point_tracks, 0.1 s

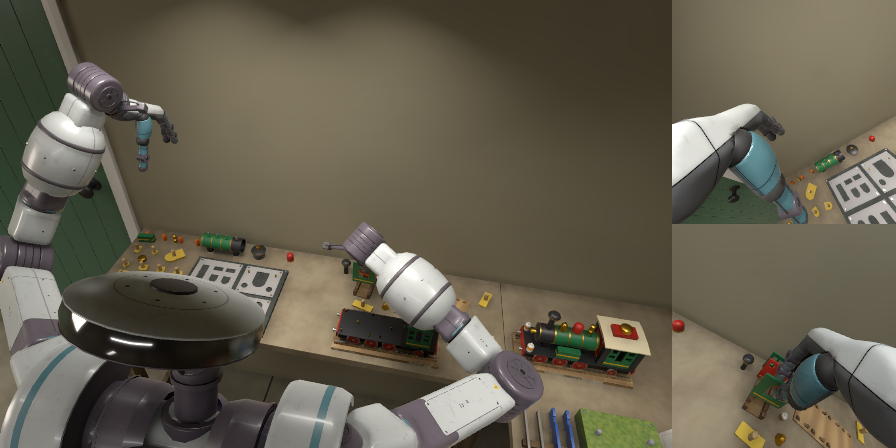R 90 122 1381, 3 70 71, 29 -68 67, 0, tips 21 48 153, 34 68 154, 9 68 155. L -473 -194 1221, 0 76 64, -21 63 -75, 119, tips 22 14 152, 33 -129 154, 9 -130 154. Base. Camera 1115, 1 -77 -64
0: (365.8, 236.5, 1.295)
1: (364.2, 266.5, 1.374)
2: (365.8, 261.5, 1.387)
3: (0.021, 0.048, 0.153)
4: (0.034, 0.068, 0.154)
5: (0.009, 0.068, 0.155)
10: (144.0, 107.4, 1.144)
11: (142.3, 163.5, 1.169)
12: (168.5, 136.6, 1.273)
13: (0.022, 0.014, 0.152)
14: (0.033, -0.129, 0.154)
15: (0.009, -0.130, 0.154)
base: (0.000, 0.000, 0.000)

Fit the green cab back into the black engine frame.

0: (372.1, 221.4, 1.248)
1: (369.7, 253.8, 1.325)
2: (369.7, 248.7, 1.339)
3: (0.023, 0.059, 0.149)
4: (0.033, 0.063, 0.153)
5: (0.008, 0.063, 0.152)
10: (144.0, 107.4, 1.143)
11: (142.3, 163.5, 1.168)
12: (168.5, 136.5, 1.272)
14: (0.033, -0.130, 0.154)
